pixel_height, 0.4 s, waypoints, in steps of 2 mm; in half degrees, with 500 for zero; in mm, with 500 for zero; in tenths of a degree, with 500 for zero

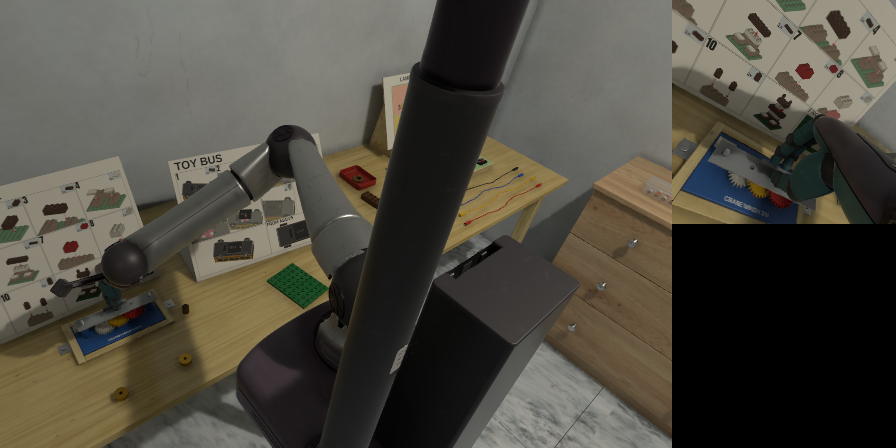R -360 790 667, -1 100 3, -59 -3 81, 5, tips 14 34 124, 24 53 126, 6 55 125, -11 43 56, -22 41 51. Base. Camera 1621, 9 61 79, 99 -14 0

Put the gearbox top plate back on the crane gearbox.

R114300415499500499533t501486500i500520499m500518500r500499506l500498505 B500500500
